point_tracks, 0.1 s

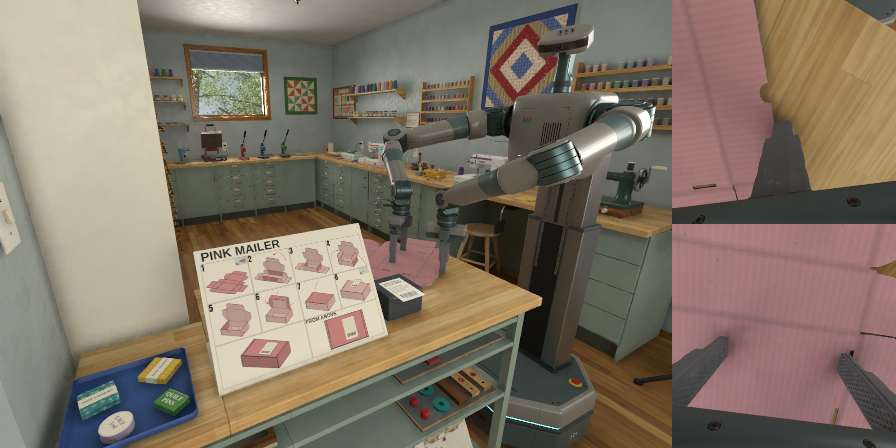R 249 118 1361, 0 95 31, 46 -28 85, 128. L 381 160 1211, 2 95 30, 89 12 -44, 0. Base. Camera 544, -1 -95 -30
0: (398.8, 224.0, 1.324)
1: (391.3, 259.3, 1.299)
2: (402.5, 246.4, 1.424)
10: (444.5, 236.2, 1.175)
11: (444.9, 268.5, 1.207)
12: (439.1, 267.5, 1.215)
base: (0.000, 0.000, 0.000)

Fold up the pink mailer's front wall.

0: (399.5, 227.7, 1.328)
1: (392.3, 263.0, 1.301)
2: (403.4, 249.9, 1.427)
10: (442.5, 232.5, 1.170)
11: (442.6, 264.5, 1.205)
12: (436.8, 263.5, 1.214)
